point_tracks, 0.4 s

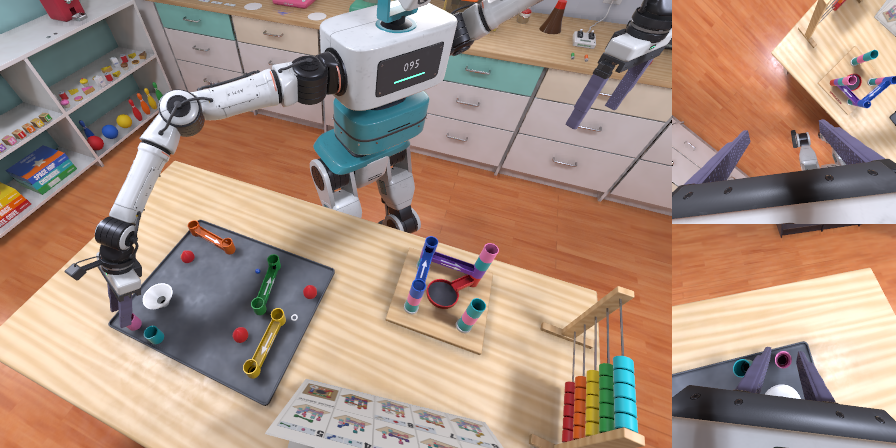R -543 227 872, -29 80 52, -70 -55 46, 47. L 576 -250 772, 2 62 78, -86 40 -30, 128. Base. Camera 899, -2 -62 -78
0: (118.0, 279.0, 0.809)
1: (125.3, 322.3, 0.856)
2: (114.3, 304.3, 0.887)
10: (628.0, 57.6, 0.678)
11: (571.4, 121.6, 0.749)
12: (613.8, 101.3, 0.794)
base: (0.000, 0.000, 0.000)

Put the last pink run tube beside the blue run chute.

0: (127.7, 288.0, 0.844)
1: (133.9, 329.1, 0.891)
2: (122.9, 311.5, 0.922)
10: (628.0, 57.6, 0.678)
11: (571.4, 121.6, 0.750)
12: (613.8, 101.3, 0.794)
